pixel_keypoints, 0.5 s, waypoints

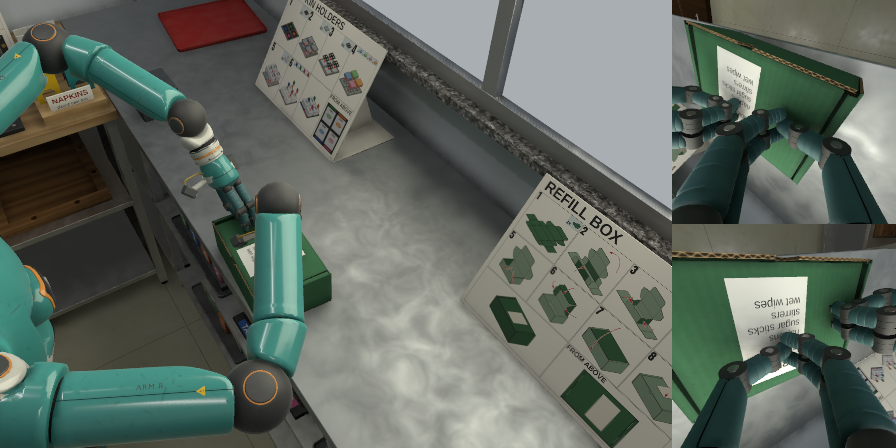R -118 40 1145, -12 30 95, -45 -87 22, 0, tips 0 -1 143, 12 5 146, -12 4 146. L -182 -5 1193, 41 83 38, -57 -10 82, 0, tips 0 1 142, 12 -6 146, -12 -5 146. Base. Camera 948, 0 -70 -72

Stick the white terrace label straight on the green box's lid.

R421517491423553491418536492t500501500i500495499m500497499 L382426506408500509413503505t500500501i500504499m500506499 B500500500
